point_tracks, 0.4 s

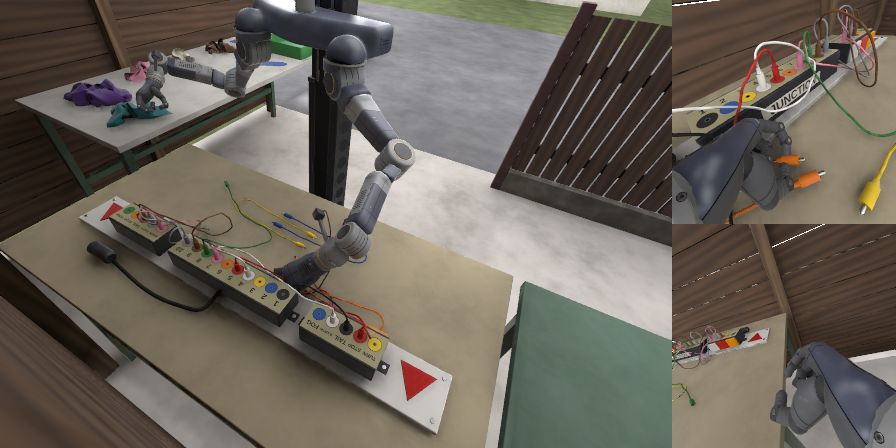R -681 -429 1190, 54 84 1, -71 46 -53, 11, tips 18 28 106, 18 65 108, 7 43 75, -10 41 66, -22 39 59. L -124 143 856, -31 37 88, 82 -36 44, 0, tips 16 -35 106, 27 -55 108, 7 -44 64, -9 -41 57, -21 -41 51. Base. Camera 1482, 6 -72 -70
0: (139.9, 84.5, 1.189)
1: (161.1, 109.8, 1.198)
2: (152.9, 112.0, 1.182)
3: (0.018, 0.028, 0.106)
4: (0.018, 0.065, 0.108)
5: (0.007, 0.043, 0.075)
6: (-0.010, 0.041, 0.066)
7: (-0.022, 0.039, 0.059)
10: (298.8, 263.8, 0.751)
11: (293.1, 273.3, 0.861)
12: (286.7, 276.5, 0.852)
13: (0.016, -0.035, 0.106)
14: (0.027, -0.055, 0.108)
15: (0.007, -0.044, 0.064)
16: (-0.009, -0.041, 0.057)
17: (-0.021, -0.041, 0.051)
base: (0.000, 0.000, 0.000)

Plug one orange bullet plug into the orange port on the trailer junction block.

0: (139.9, 84.5, 1.189)
1: (161.1, 109.8, 1.198)
2: (152.8, 112.0, 1.181)
4: (0.017, 0.065, 0.107)
10: (299.0, 264.7, 0.753)
11: (293.3, 273.9, 0.863)
12: (286.9, 277.0, 0.854)
13: (0.019, -0.046, 0.100)
14: (0.021, -0.046, 0.101)
15: (0.007, -0.045, 0.062)
16: (-0.010, -0.043, 0.056)
